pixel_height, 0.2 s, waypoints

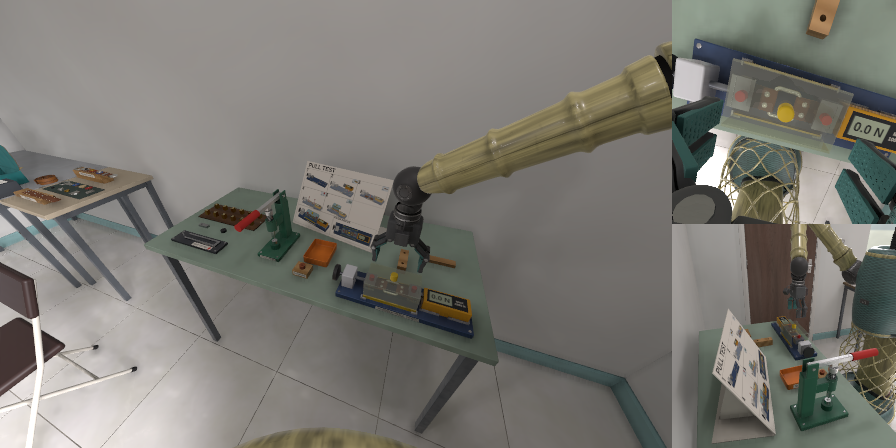R 174 450 460, 1 100 0, 93 -1 -36, 110. Base. Camera 626, 0 57 82, 100 0 0

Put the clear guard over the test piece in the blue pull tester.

R397258210500500500502 B500500500
